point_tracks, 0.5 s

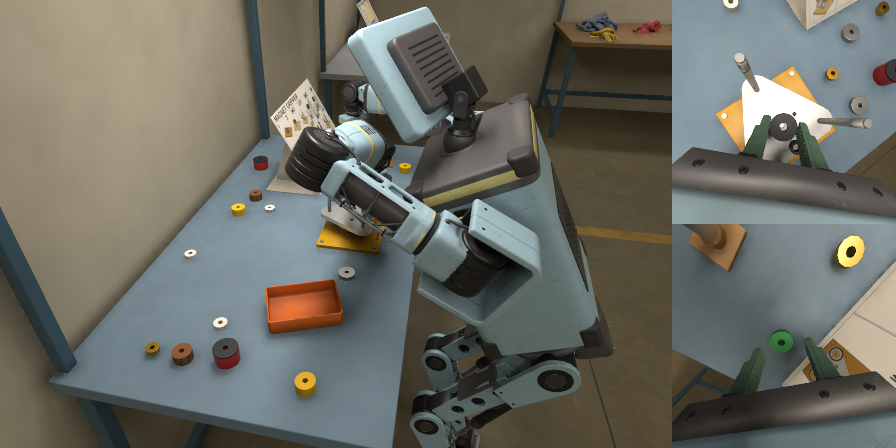R 70 -312 1771, 2 83 56, -81 34 -48, 56. L 55 -74 1289, -22 54 81, 85 -30 43, 36. Base. Camera 774, -1 -83 -56
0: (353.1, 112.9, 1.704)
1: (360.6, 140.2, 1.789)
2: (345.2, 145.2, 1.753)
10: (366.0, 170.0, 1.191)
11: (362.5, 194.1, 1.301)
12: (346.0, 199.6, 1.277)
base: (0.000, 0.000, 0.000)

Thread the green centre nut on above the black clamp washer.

0: (354.0, 116.7, 1.713)
1: (362.1, 144.2, 1.795)
2: (345.4, 148.3, 1.765)
10: (365.0, 174.4, 1.198)
11: (360.1, 198.4, 1.306)
12: (346.6, 203.0, 1.286)
